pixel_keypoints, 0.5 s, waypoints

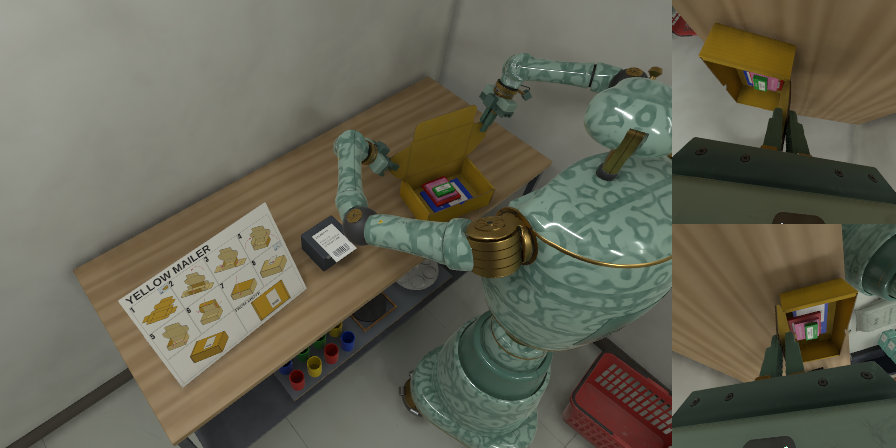R 466 -309 1556, -31 69 65, 43 71 -55, 6. L 176 -180 1494, 67 16 73, -42 -72 55, 7. Base. Camera 2057, 1 -60 -80

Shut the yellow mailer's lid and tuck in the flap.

R665307497644352497647357500 L534397497555408497558414501 B500500500
